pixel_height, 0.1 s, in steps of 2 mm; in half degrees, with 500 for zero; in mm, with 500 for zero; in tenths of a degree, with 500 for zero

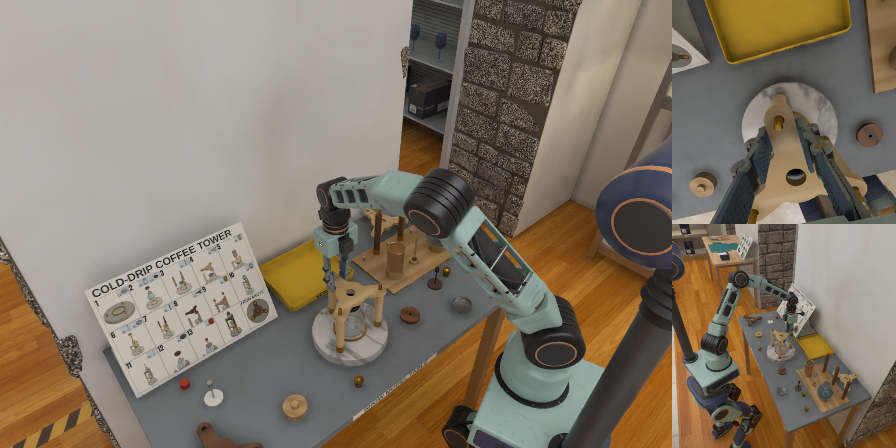R -3 912 912, 1 100 0, 78 -1 63, 33. Base. Camera 1846, 0 62 78, 100 1 0

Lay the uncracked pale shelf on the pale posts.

R336279466500500500513 B500500500
